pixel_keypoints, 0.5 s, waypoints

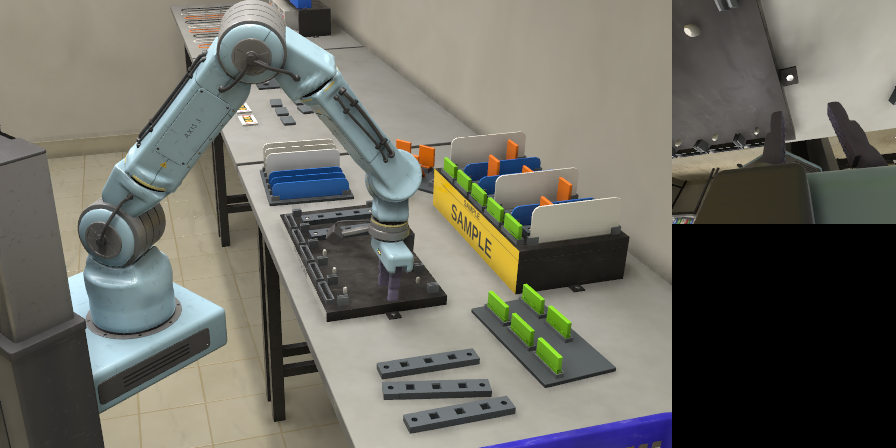R 85 98 1429, -5 91 41, 24 41 -88, 44. Base. Camera 765, -1 -91 -42

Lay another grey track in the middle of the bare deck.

R578560405569644411582675408 B500500500
